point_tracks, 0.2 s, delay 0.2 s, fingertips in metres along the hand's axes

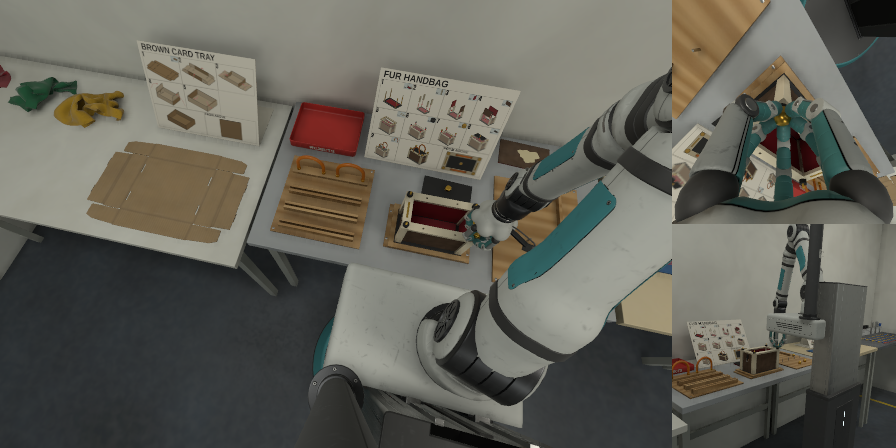R 383 31 838, 0 39 92, -96 -27 11, 14, tips 0 -17 146, 14 -4 146, 8 11 146, -9 11 146, -16 -4 146. Base. Camera 938, 0 -39 -92
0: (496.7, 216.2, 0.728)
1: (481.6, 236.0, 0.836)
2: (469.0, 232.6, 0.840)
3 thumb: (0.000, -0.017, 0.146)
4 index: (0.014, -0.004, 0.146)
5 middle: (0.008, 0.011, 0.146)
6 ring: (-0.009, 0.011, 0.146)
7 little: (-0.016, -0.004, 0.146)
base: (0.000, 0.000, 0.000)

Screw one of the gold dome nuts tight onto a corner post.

0: (496.8, 216.2, 0.726)
1: (477.7, 237.5, 0.833)
2: (473.4, 231.3, 0.840)
3 thumb: (0.000, 0.001, 0.135)
4 index: (-0.011, 0.002, 0.129)
5 middle: (-0.008, -0.010, 0.128)
6 ring: (0.006, -0.009, 0.128)
7 little: (0.011, 0.002, 0.129)
